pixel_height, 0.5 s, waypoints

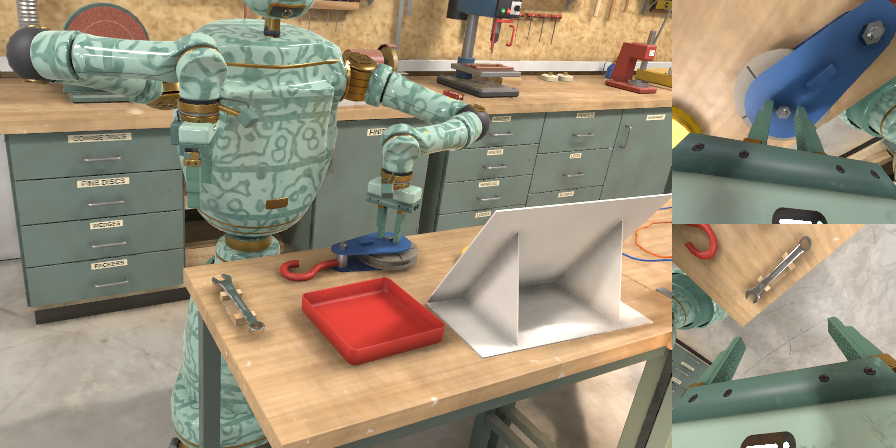R -201 378 985, 1 100 0, 3 0 -100, 110. L 166 560 1258, 0 100 0, -86 0 51, 29. Base. Camera 622, 3 40 92, 100 -8 0

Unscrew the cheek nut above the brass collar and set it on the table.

L388234062500635500500 B500500500
